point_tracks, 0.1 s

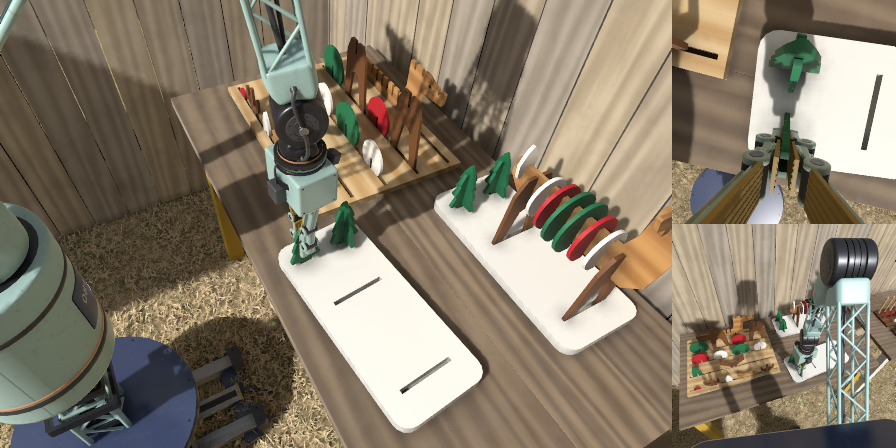R -65 42 1009, -2 64 76, 55 65 -53, 7. Base. Camera 875, 1 -65 -76
0: (301.9, 204.3, 0.918)
1: (300.5, 238.7, 1.017)
2: (307.2, 247.4, 1.002)
base: (0.000, 0.000, 0.000)

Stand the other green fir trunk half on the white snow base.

0: (301.9, 204.7, 0.918)
1: (298.7, 236.6, 1.021)
2: (309.2, 250.2, 0.999)
